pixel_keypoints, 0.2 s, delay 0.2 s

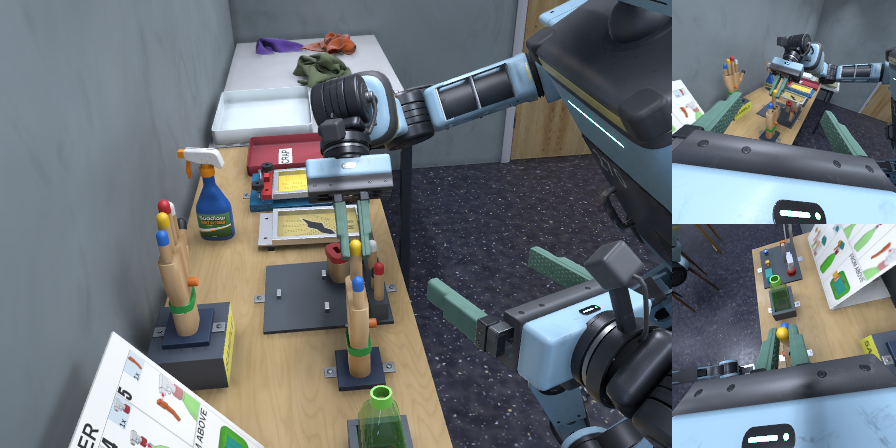R 25 33 768, 8 96 -28, -100 8 -4, 15. L 145 49 550, -46 -36 81, 89 -22 41, 110. Base. Camera 636, -5 -86 -51

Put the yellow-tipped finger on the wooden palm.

R510412499529538499506542499 L760679500 B500500500
